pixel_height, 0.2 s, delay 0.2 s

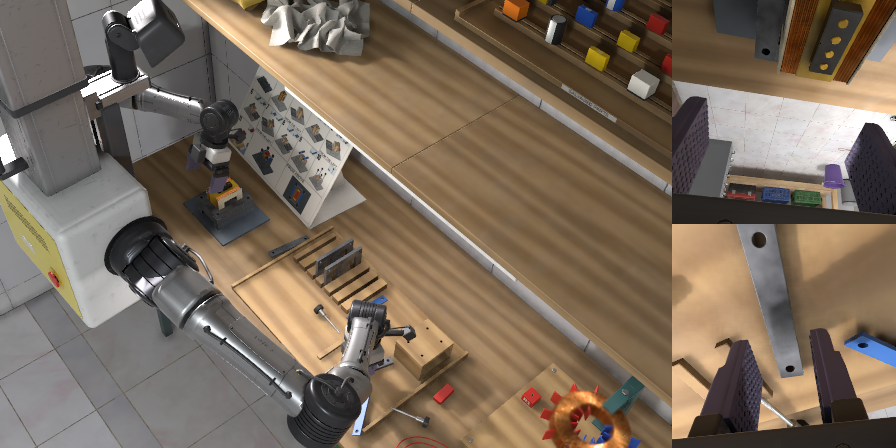R 109 1499 925, 0 100 0, 40 0 -92, 36. L -284 1395 1402, -26 94 -22, 64 0 -77, 94. Base. Camera 1544, 3 74 67, 100 -3 0

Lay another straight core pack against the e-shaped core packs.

R360368023500500500500 L204175149 B500500500
